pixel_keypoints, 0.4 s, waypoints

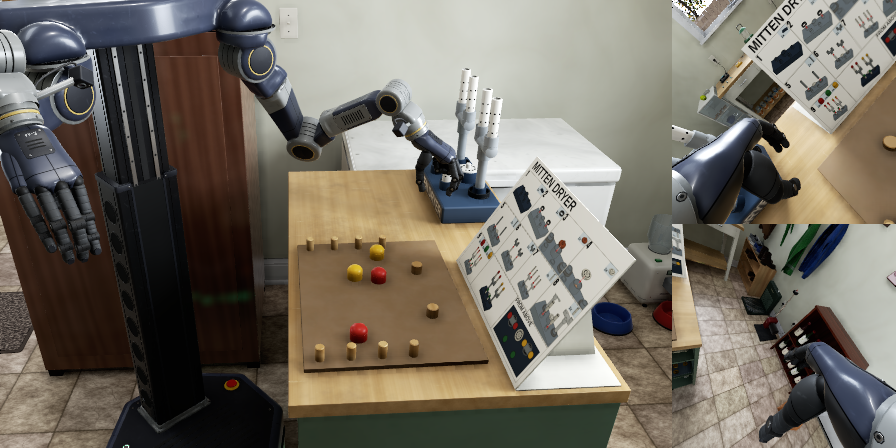R -346 9 783, -1 88 48, 69 35 -63, 96, tips 15 -12 123, 21 106 124, 4 106 125, -13 107 122, -28 104 102. L 237 -86 1427, -1 88 48, -98 -11 18, 48, tips 15 -16 124, 23 -78 125, 7 -79 125, -10 -41 66, -21 -39 60. Base. Camera 756, 1 -88 -48

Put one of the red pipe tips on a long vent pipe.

R216379500218486500255534500 L592400472574465484601478463t500500500i500500500l500500500 B500500500
